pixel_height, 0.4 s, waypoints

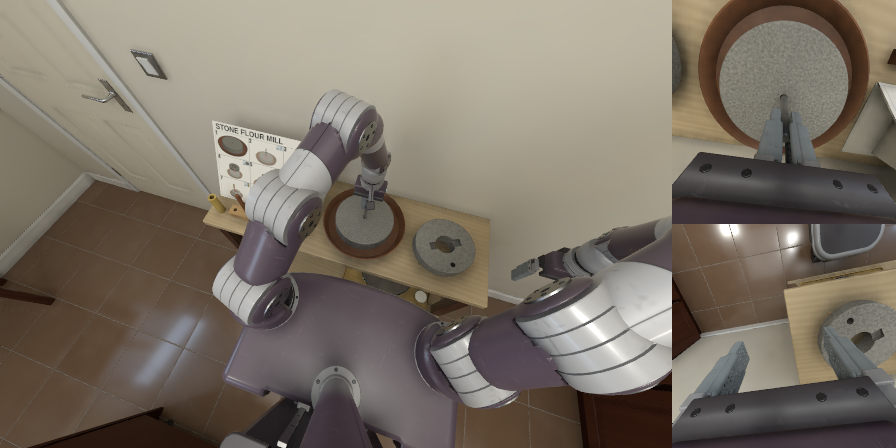R 526 640 169, 0 100 0, -95 0 30, 94. L 106 723 455, 0 100 -1, -95 0 30, 11. Base. Head 17 62. Camera 865, 0 89 47, 100 0 0

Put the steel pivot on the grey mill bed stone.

R536280225500500500500 L366205134501500500489 B500500500
